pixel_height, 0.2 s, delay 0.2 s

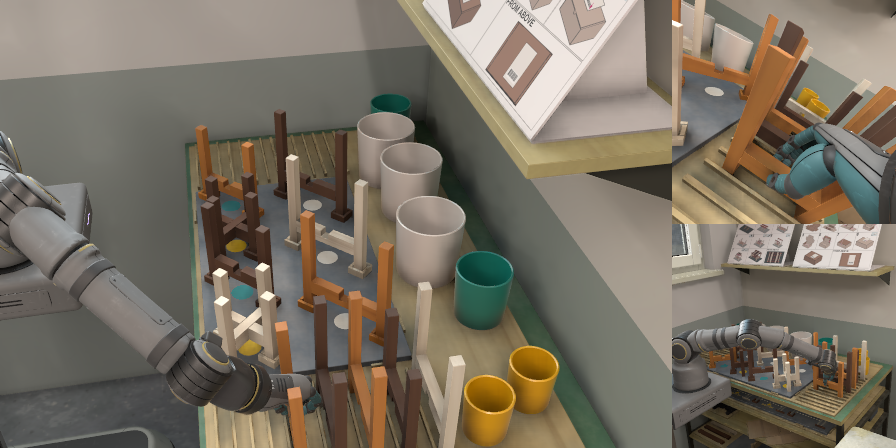R -66 859 717, 2 95 30, 98 -7 16, 11, tips 12 26 104, 20 50 106, 6 50 105. Base. Camera 929, 0 59 81, 100 1 0

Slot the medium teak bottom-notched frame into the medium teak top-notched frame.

R286377135500500500489t502519493i498490496m499491496 B500500500
